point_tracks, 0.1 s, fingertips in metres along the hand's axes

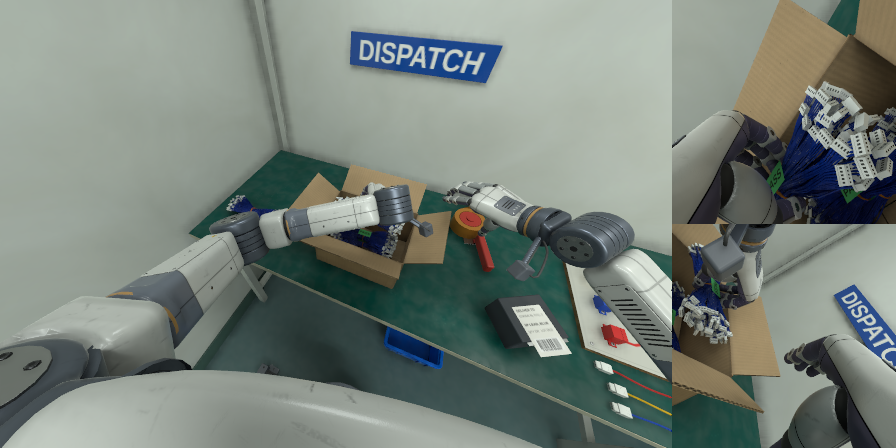R 318 -23 551, 2 12 99, -65 -76 10, 96, tips 15 -12 123, 21 106 124, 4 106 125, -13 107 122, -28 104 102. L 99 -34 666, -36 38 85, -41 75 -52, 26, tips 15 -25 124, 21 -65 125, 4 -66 125, -13 -66 121, -27 -62 109. Base. Camera 663, 0 -64 -77
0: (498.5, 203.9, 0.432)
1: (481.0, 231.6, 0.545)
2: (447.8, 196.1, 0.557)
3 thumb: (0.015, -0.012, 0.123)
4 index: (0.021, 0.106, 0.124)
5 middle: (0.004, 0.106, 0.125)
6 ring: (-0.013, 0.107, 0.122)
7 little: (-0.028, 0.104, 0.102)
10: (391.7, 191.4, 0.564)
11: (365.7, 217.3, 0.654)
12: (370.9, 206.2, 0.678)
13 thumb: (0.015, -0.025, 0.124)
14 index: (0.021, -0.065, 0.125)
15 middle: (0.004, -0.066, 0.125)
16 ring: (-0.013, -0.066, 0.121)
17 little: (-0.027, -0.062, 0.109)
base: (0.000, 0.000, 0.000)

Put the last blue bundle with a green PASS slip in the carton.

0: (498.7, 204.0, 0.431)
1: (481.1, 231.7, 0.545)
2: (447.9, 196.2, 0.557)
10: (388.7, 204.2, 0.602)
11: (365.3, 225.2, 0.696)
12: (368.8, 217.8, 0.712)
13 thumb: (0.018, -0.062, 0.109)
14 index: (0.020, -0.043, 0.116)
15 middle: (0.004, -0.055, 0.121)
16 ring: (-0.012, -0.064, 0.120)
